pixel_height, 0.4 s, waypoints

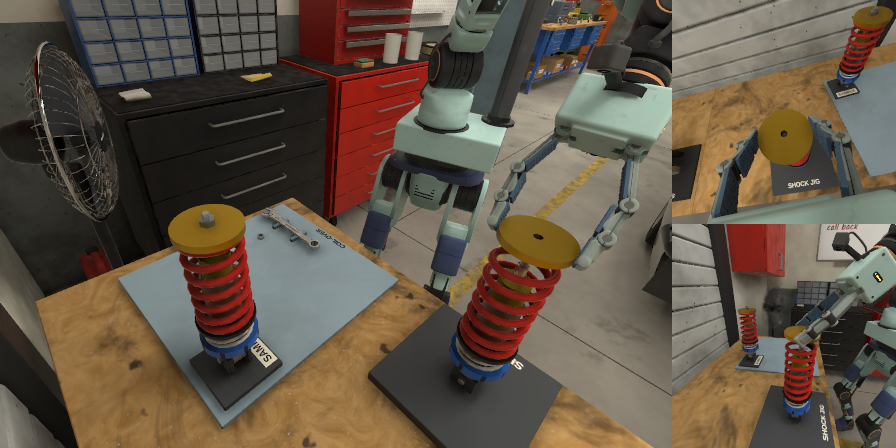R 246 228 311, -47 73 -49, -71 1 70, 84. Base. Camera 552, 3 59 81, 100 -5 0

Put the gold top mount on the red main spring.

R531248301500500500491 B500500500
